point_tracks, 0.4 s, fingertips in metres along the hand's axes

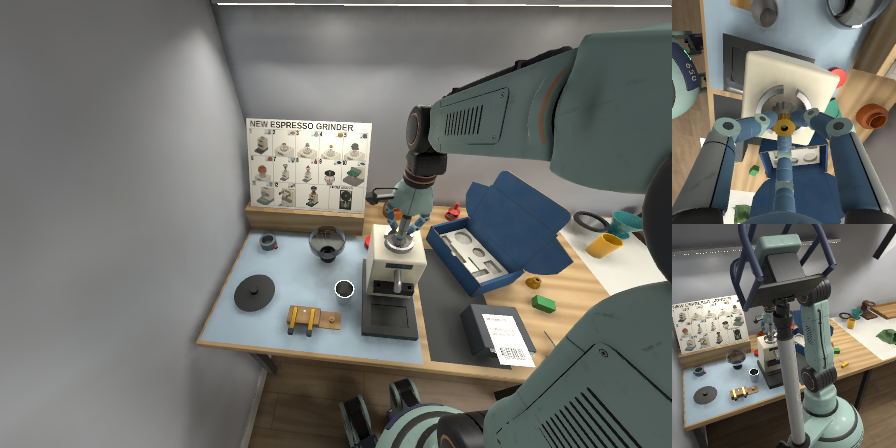R 161 17 549, 0 69 73, 37 -68 64, 19, tips 0 -17 146, 15 8 146, -15 9 146. Base. Camera 1462, 0 -69 -72
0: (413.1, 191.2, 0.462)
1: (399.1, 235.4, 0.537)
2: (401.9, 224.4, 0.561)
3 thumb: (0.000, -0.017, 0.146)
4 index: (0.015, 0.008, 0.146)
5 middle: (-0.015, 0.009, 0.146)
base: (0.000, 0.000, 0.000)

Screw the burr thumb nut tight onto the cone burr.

0: (413.2, 191.1, 0.462)
1: (396.5, 231.0, 0.546)
2: (405.2, 228.6, 0.552)
3 thumb: (0.000, -0.002, 0.140)
4 index: (-0.004, 0.002, 0.135)
5 middle: (0.003, -0.004, 0.134)
